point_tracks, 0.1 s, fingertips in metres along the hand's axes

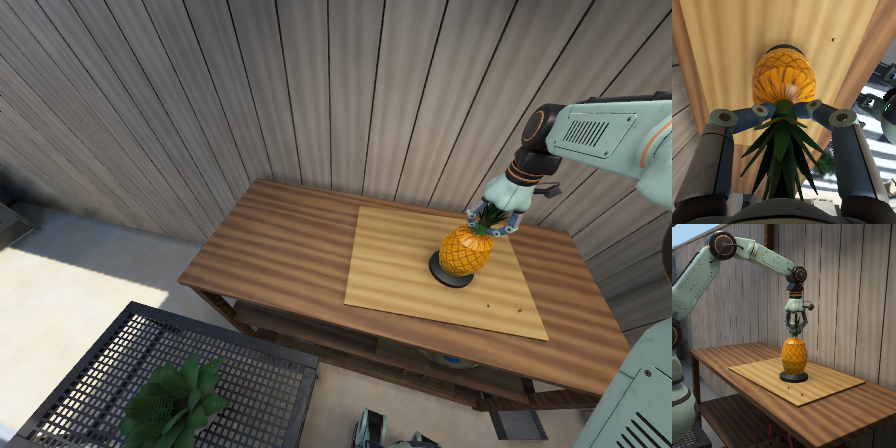R 378 3 572, 0 65 76, -53 64 -55, 23, tips 0 -19 146, 17 10 145, -17 10 145. Base. Camera 672, 0 -65 -76
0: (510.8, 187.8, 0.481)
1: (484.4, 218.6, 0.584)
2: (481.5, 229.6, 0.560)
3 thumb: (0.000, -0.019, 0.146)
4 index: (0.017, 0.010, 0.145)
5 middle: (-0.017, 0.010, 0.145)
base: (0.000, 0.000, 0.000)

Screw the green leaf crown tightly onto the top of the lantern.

0: (510.1, 188.7, 0.483)
1: (483.5, 221.1, 0.582)
2: (481.4, 228.3, 0.566)
3 thumb: (0.000, 0.000, 0.136)
4 index: (-0.003, -0.003, 0.132)
5 middle: (0.004, -0.005, 0.131)
